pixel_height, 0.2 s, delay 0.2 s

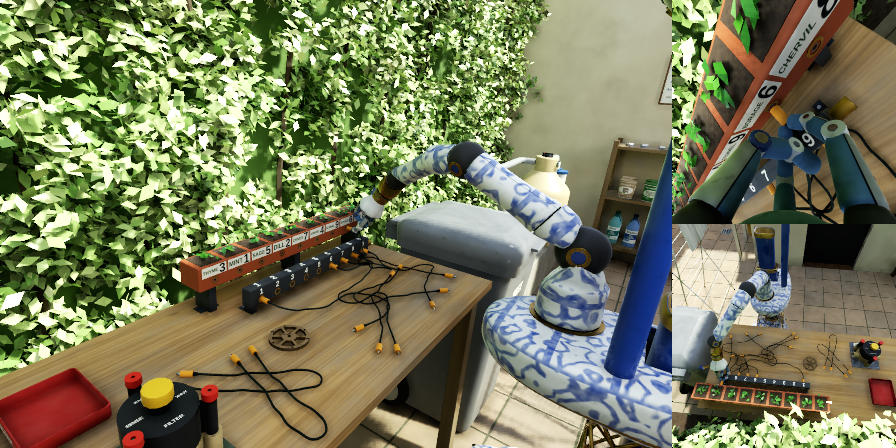R 87 493 1425, -51 80 32, 68 60 -43, 19, tips 0 29 102, 7 9 145, -9 7 145. Base. Camera 602, 1 32 95, 100 -4 0

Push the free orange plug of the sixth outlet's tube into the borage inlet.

R351225110505501506488i487492492m515492491 B500500500
